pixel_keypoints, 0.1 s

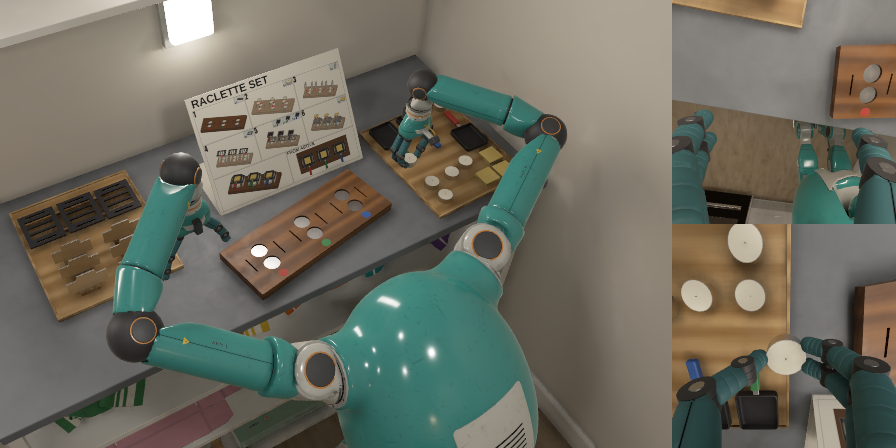R 189 -171 1912, -5 64 77, -81 43 -41, 30, tips 0 -24 145, 12 23 146, -12 23 146. L -288 59 1528, -4 65 76, 78 -46 43, 126, tips 0 75 145, 12 -74 147, -12 -74 147. Base. Camera 1431, 4 -65 -76

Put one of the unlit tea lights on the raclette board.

R562356485562405484551412487t500512496i500490497m500489497 L352484500
